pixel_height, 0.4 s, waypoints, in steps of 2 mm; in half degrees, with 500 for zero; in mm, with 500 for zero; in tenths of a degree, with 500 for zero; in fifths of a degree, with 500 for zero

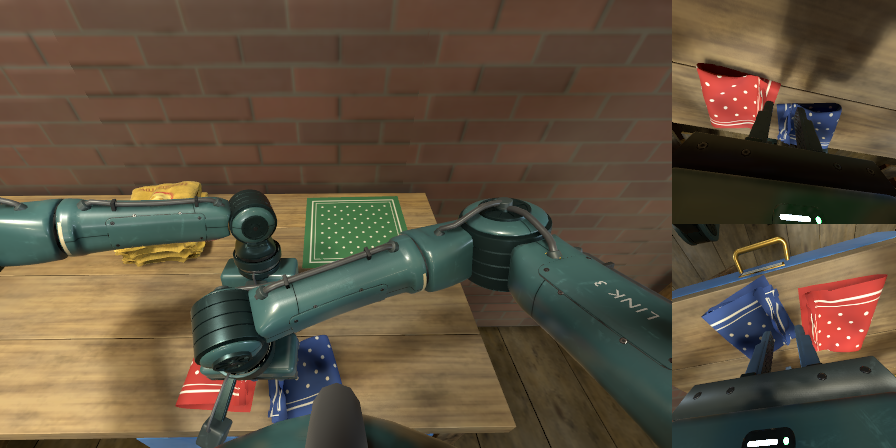R -105 477 191, 1 98 19, -100 1 -1, 30. L -117 478 279, 0 98 -20, 100 0 0, 30. Base. Head 0 42. Camera 1362, 0 67 74, 100 0 0

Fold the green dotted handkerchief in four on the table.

R266371443 L268319442 B516500500 E500501
